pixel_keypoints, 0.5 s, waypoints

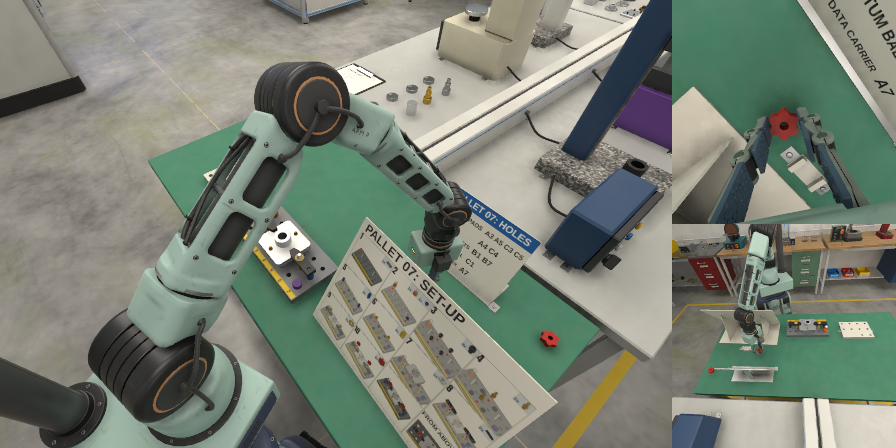R 213 143 856, 2 63 77, 97 -19 13, 35. Base. Camera 1655, -2 -64 -77

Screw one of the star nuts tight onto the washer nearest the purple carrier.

R570486489561537489566530491 B500500500
